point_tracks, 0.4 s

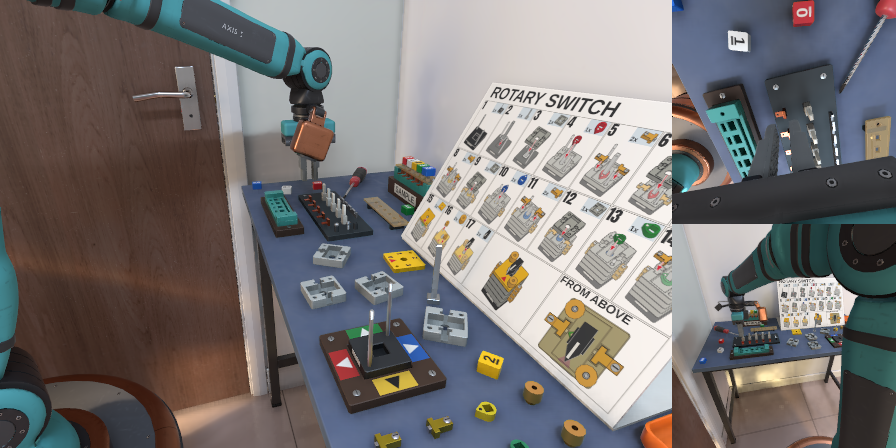R -61 -112 904, 0 91 40, 95 -12 28, 14. Camera 1119, 0 -91 -40
0: (306.9, 119.8, 0.856)
1: (301.0, 174.3, 0.899)
2: (315.5, 173.0, 0.909)

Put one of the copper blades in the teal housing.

0: (307.5, 141.0, 0.876)
1: (302.2, 193.3, 0.919)
2: (316.4, 191.7, 0.929)
